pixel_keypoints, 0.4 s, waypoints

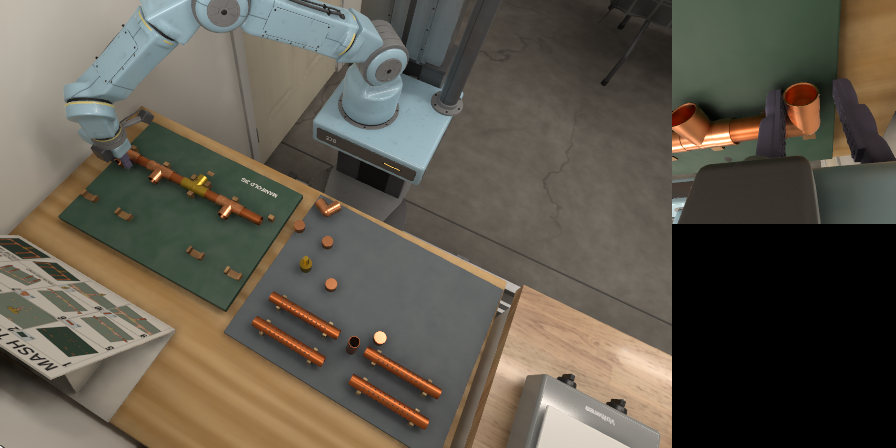R -493 -143 1002, -8 47 88, -89 -44 15, 37. Base. Camera 883, 7 -47 -88

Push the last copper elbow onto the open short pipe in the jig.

R270357497300415497280400498 B500499500
